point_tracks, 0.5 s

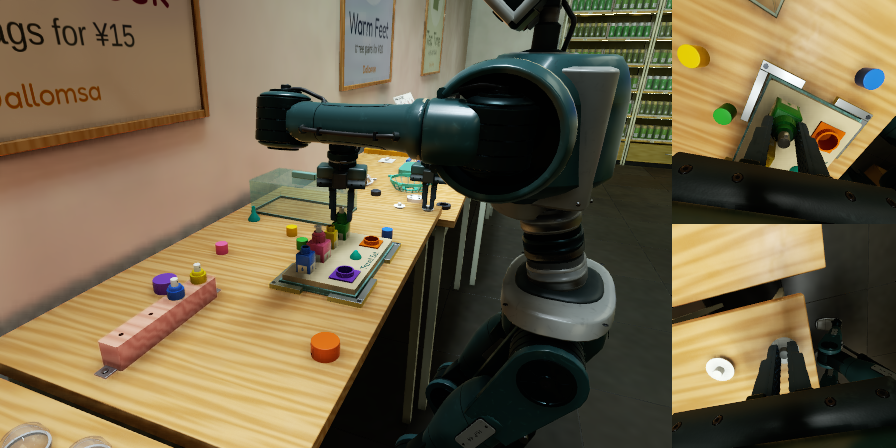R 276 -58 1300, -1 93 36, 93 14 -35, 10. L 13 -21 1027, -1 93 36, 99 7 -15, 27. Base. Camera 1283, 1 -93 -36
0: (430.8, 164.2, 1.257)
1: (422.2, 202.9, 1.306)
2: (432.3, 204.2, 1.295)
10: (341.5, 164.6, 0.984)
11: (350.5, 215.0, 1.024)
12: (330.7, 213.6, 1.031)
base: (0.000, 0.000, 0.000)

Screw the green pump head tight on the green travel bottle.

0: (430.7, 164.3, 1.257)
1: (422.7, 203.0, 1.305)
2: (431.7, 204.2, 1.296)
10: (341.4, 164.3, 0.984)
11: (352.9, 212.9, 1.036)
12: (327.9, 215.3, 1.018)
